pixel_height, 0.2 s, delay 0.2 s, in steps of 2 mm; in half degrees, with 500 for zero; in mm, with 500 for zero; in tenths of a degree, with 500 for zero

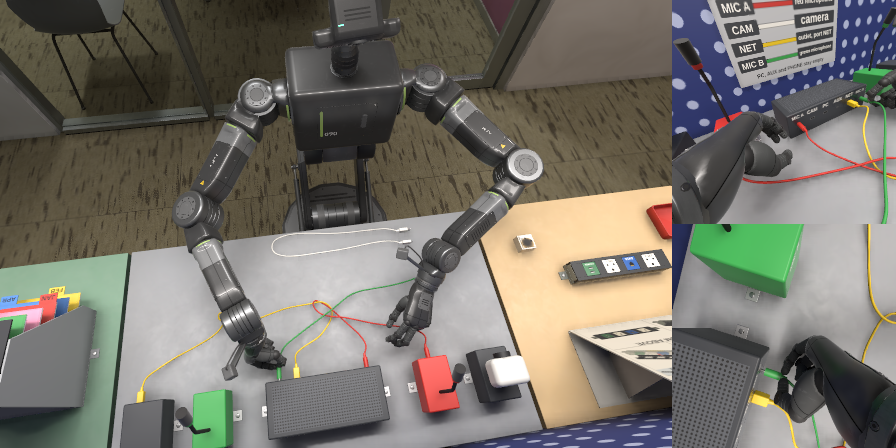R -122 998 92, 71 64 -29, -67 74 -3, 0, tips 17 35 106, 20 56 109, 6 44 63, -10 42 56, -22 42 51. L 158 960 189, -50 84 -22, 2 27 96, 23, tips 17 -47 122, 21 -85 126, 3 -85 125, -9 -33 67, -19 -34 60. Base. Camera 1851, 2 90 44, 100 -2 0

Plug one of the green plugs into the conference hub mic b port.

R280367427500500500500t502511495i501489493m500501499r500502499l500500500 L390324445500500500499t500500500i500500501m500499500r500501500l500500500 B500500500
